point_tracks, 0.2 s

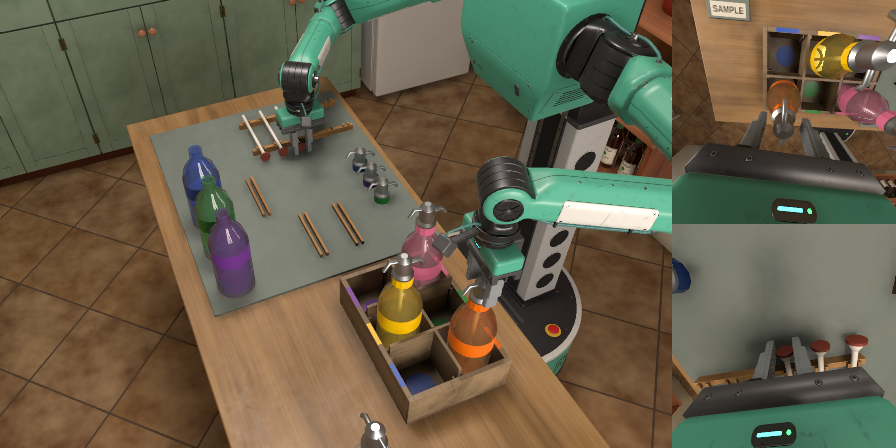R -87 -196 1636, 1 70 71, -92 29 -27, 24. L 233 100 1025, 1 70 71, -29 -68 67, 50. Base. Camera 1055, -2 -70 -71
0: (298.6, 107.8, 1.551)
1: (309.0, 144.4, 1.642)
2: (292.8, 148.8, 1.630)
10: (492.7, 233.6, 0.939)
11: (470.9, 269.3, 1.048)
12: (490.2, 301.7, 1.001)
base: (0.000, 0.000, 0.000)

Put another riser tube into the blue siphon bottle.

0: (298.6, 105.0, 1.545)
1: (304.6, 143.1, 1.633)
2: (297.2, 145.1, 1.628)
10: (492.8, 215.7, 0.925)
11: (470.8, 253.8, 1.034)
12: (490.4, 285.9, 0.987)
